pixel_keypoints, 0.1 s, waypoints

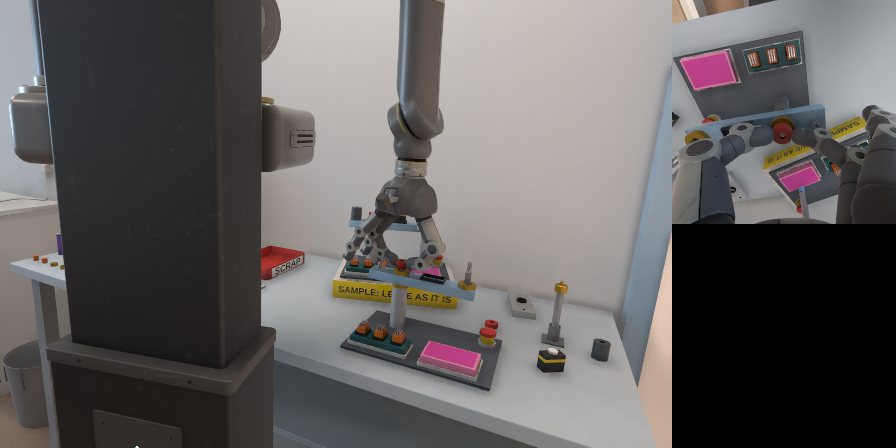R 127 81 820, -6 97 23, -76 -20 62, 20, tips 0 -25 158, 30 107 169, 0 19 159, -30 108 170. Base. Camera 385, 4 -98 -21

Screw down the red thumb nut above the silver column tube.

R569470503565563503562556502t500507498i500489506m500493497r500490505 B500500500
